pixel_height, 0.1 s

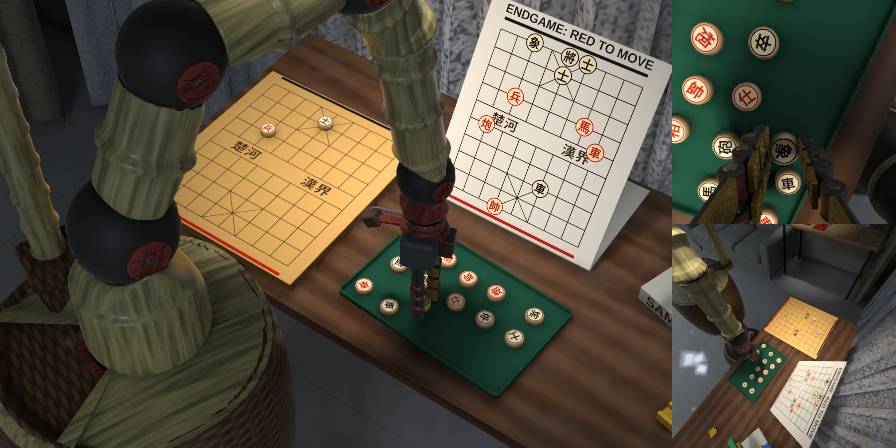R 92 1397 1086, 0 100 0, -29 0 -96, 28. Base. Camera 1449, -2 75 67, 100 3 0

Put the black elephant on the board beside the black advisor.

R421294057500500500472 B500500500
